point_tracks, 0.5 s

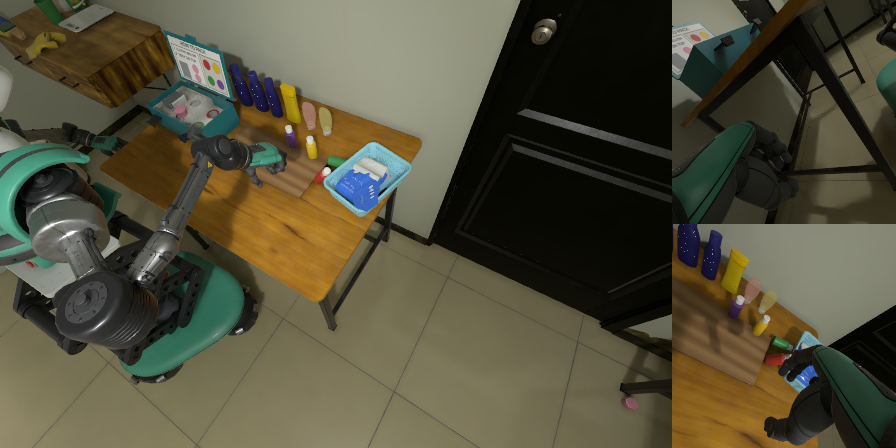R -178 -131 824, 7 50 86, 62 -70 35, 56, tips 15 11 124, 24 82 125, 6 82 125, -10 40 66, -21 39 60. L -937 -288 1389, 39 49 78, -92 15 37, 22, tips 15 -29 125, 21 -65 125, 4 -65 126, -13 -66 122, -28 -68 109. Base. Camera 1528, -7 -51 -86
0: (254.7, 141.0, 0.721)
1: (258.1, 183.1, 0.811)
2: (278.0, 164.7, 0.838)
3: (0.015, 0.011, 0.124)
4: (0.024, 0.082, 0.125)
5: (0.006, 0.082, 0.125)
6: (-0.010, 0.040, 0.066)
7: (-0.021, 0.039, 0.060)
10: (99.9, 140.3, 1.296)
11: (123.2, 159.9, 1.397)
12: (129.4, 157.8, 1.382)
13: (0.015, -0.029, 0.125)
14: (0.021, -0.065, 0.125)
15: (0.004, -0.065, 0.126)
16: (-0.013, -0.066, 0.122)
17: (-0.028, -0.068, 0.109)
base: (0.000, 0.000, 0.000)

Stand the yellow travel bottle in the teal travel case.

0: (261.7, 131.4, 0.737)
1: (266.8, 172.5, 0.829)
2: (281.1, 157.6, 0.852)
3: (0.015, 0.019, 0.124)
4: (0.024, 0.074, 0.125)
5: (0.006, 0.074, 0.125)
10: (92.9, 129.5, 1.255)
11: (117.0, 150.6, 1.356)
12: (123.5, 148.4, 1.341)
16: (-0.013, -0.065, 0.122)
